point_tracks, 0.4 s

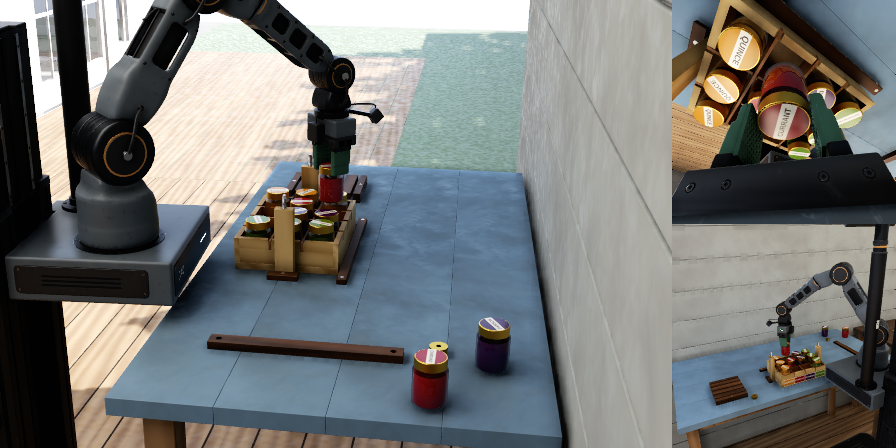R -10 -118 1844, -1 94 34, 60 28 -75, 47. Base. Camera 1492, 1 -94 -34
0: (330.5, 106.2, 1.803)
1: (320.3, 160.9, 1.869)
2: (340.2, 168.6, 1.819)
base: (0.000, 0.000, 0.000)

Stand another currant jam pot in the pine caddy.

0: (330.8, 129.5, 1.818)
1: (321.6, 183.3, 1.882)
2: (339.0, 190.7, 1.837)
